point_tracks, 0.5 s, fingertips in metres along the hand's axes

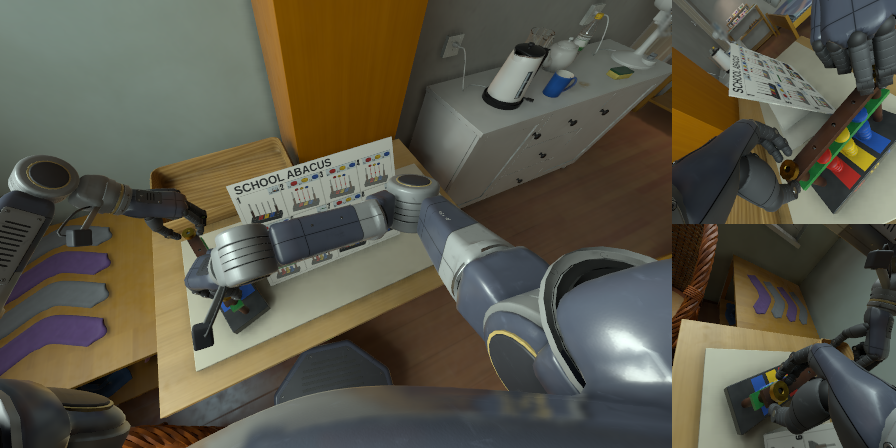R -226 140 501, 1 53 85, -97 -19 13, 32, tips 15 23 124, 25 71 126, 6 71 125, -10 40 59, -22 40 54. L -348 18 578, -1 54 84, -92 33 -22, 33, tips 16 -22 124, 24 -70 125, 5 -70 125, -10 -40 60, -21 -40 54. Base. Head -11 57. Camera 689, 0 -54 -84
0: (194.7, 270.4, 0.400)
1: (235.7, 294.8, 0.498)
2: (212.1, 289.1, 0.505)
3 thumb: (0.015, 0.023, 0.124)
4 index: (0.025, 0.071, 0.126)
5 middle: (0.006, 0.071, 0.125)
6 ring: (-0.010, 0.040, 0.059)
7 little: (-0.022, 0.040, 0.054)
10: (155.8, 198.9, 0.477)
11: (174.9, 234.5, 0.572)
12: (198.6, 226.9, 0.584)
13 thumb: (0.016, -0.022, 0.124)
14 index: (0.024, -0.070, 0.125)
15 middle: (0.005, -0.070, 0.125)
16 ring: (-0.010, -0.040, 0.060)
17 little: (-0.021, -0.040, 0.054)
base: (0.000, 0.000, 0.000)
head: (-0.199, 1.001)

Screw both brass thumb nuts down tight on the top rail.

0: (195.5, 269.9, 0.399)
1: (236.1, 284.2, 0.509)
2: (211.0, 299.7, 0.492)
3 thumb: (0.015, 0.022, 0.124)
4 index: (0.024, 0.071, 0.126)
6 ring: (-0.010, 0.040, 0.066)
7 little: (-0.021, 0.039, 0.060)
10: (156.2, 199.1, 0.477)
11: (179.8, 240.6, 0.564)
12: (194.1, 221.9, 0.592)
13 thumb: (0.015, -0.022, 0.124)
14 index: (0.023, -0.071, 0.125)
15 middle: (0.006, -0.071, 0.125)
16 ring: (-0.010, -0.040, 0.065)
17 little: (-0.021, -0.039, 0.059)
head: (-0.202, 1.001)
